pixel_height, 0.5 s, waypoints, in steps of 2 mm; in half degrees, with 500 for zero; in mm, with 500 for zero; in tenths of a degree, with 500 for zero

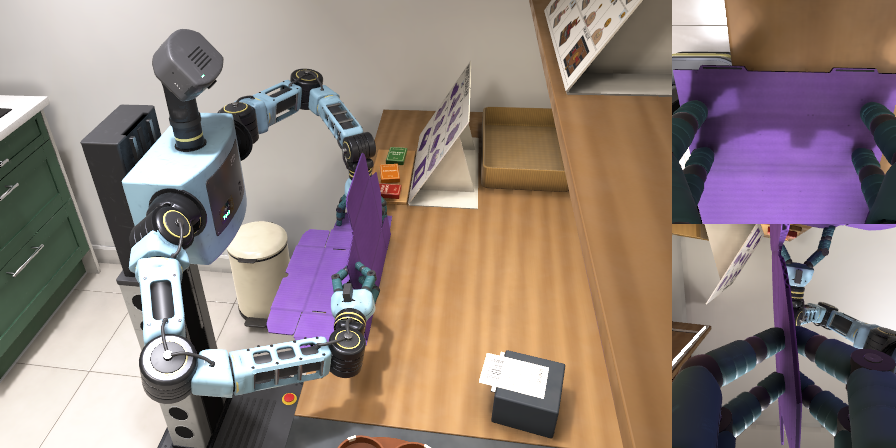R -4 829 994, 12 1 99, -98 16 12, 0, tips 18 -5 129, 19 8 130, -19 8 131, -19 -5 129. L 15 963 1383, 0 100 0, 98 0 -19, 101, tips 19 59 131, 19 -59 131, -19 -60 131, -19 59 131. Base. Camera 1838, -3 58 82, 100 6 0

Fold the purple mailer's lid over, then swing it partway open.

R380275504507520544500t500512494i500479488m500476486r500520489 L361220435500500500503t500502499i500500500m500500500r500502499 B500500500
